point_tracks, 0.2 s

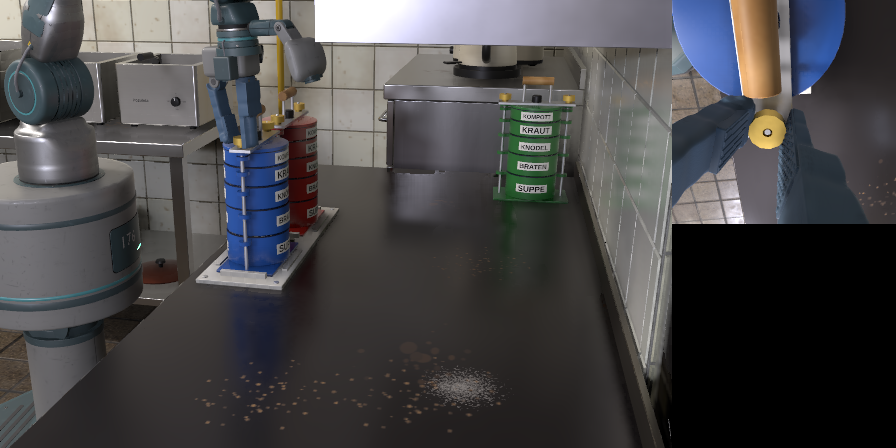R -143 -135 1254, 6 96 29, 84 11 -53, 23. Base. Camera 505, 0 -95 -32
0: (239.0, 62.7, 1.220)
1: (235.7, 138.0, 1.265)
2: (256.7, 139.3, 1.243)
base: (0.000, 0.000, 0.000)

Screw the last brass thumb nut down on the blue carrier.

0: (238.4, 62.3, 1.220)
1: (236.3, 136.9, 1.272)
2: (251.3, 140.6, 1.229)
